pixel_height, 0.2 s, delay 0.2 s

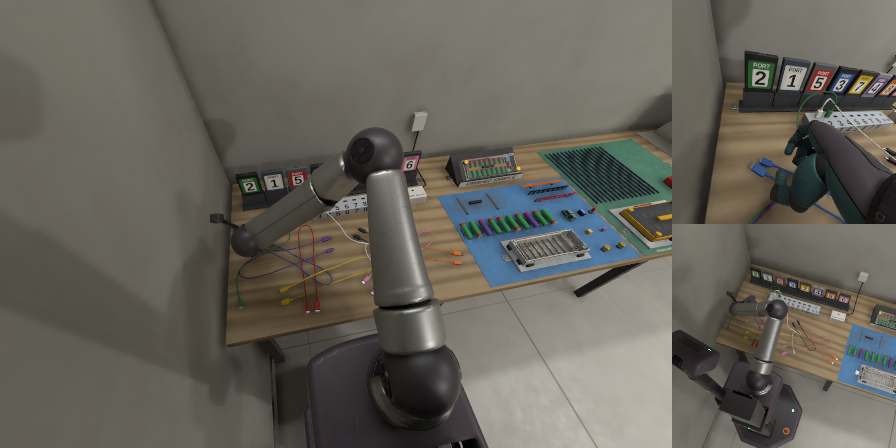R -246 704 492, -34 93 15, 36 -1 93, 13, tips 17 28 107, 17 66 108, 6 44 74, -10 40 66, -21 39 59. Base. Camera 762, 0 79 61, 100 0 0

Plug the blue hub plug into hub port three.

R256240036505517513499t500500500i500500500m500500500r500500500l500500500 B500500500
